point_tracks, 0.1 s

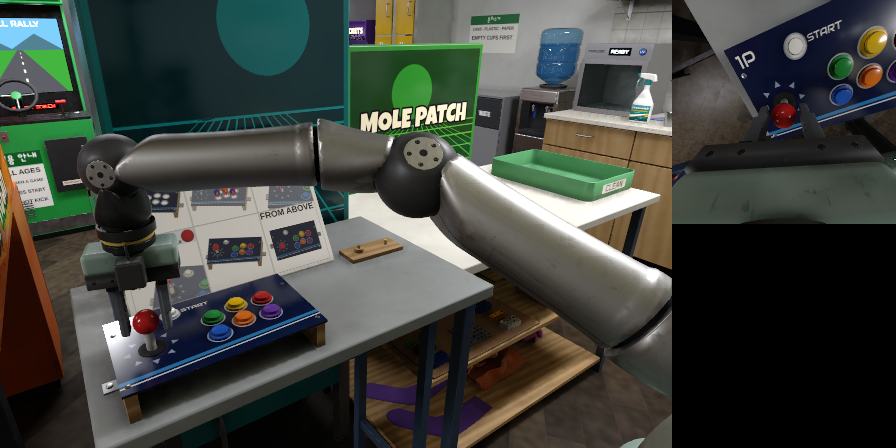R -264 137 620, 1 92 38, 95 -12 27, 43. Base. Camera 456, -1 -92 -38
0: (129.3, 243.2, 0.574)
1: (120.9, 325.5, 0.612)
2: (169.3, 317.1, 0.629)
base: (0.000, 0.000, 0.000)

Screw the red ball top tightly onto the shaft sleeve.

0: (129.5, 242.8, 0.574)
1: (128.2, 323.8, 0.614)
2: (162.8, 317.9, 0.627)
